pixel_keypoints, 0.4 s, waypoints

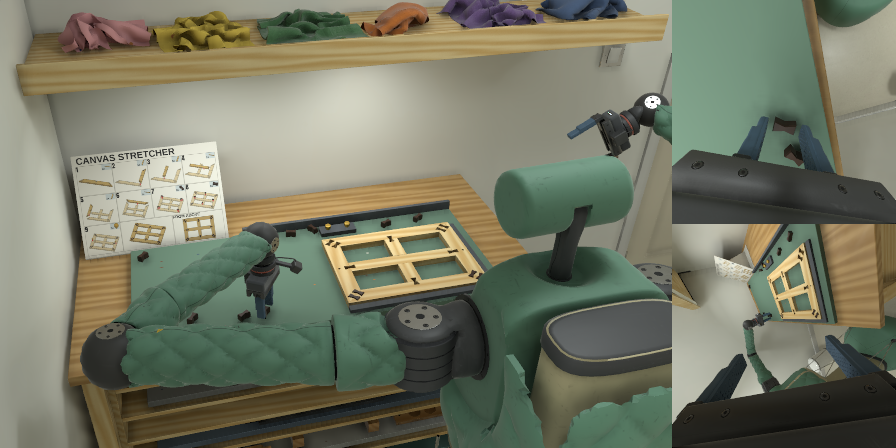R 647 -190 1775, -85 52 12, 50 71 49, 110. L -181 213 1717, -1 84 55, -28 52 -81, 44. Base. Camera 1168, 0 -84 -55

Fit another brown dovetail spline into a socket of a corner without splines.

R782355500733363500749419500 L426566500426629506431616494 B500500500
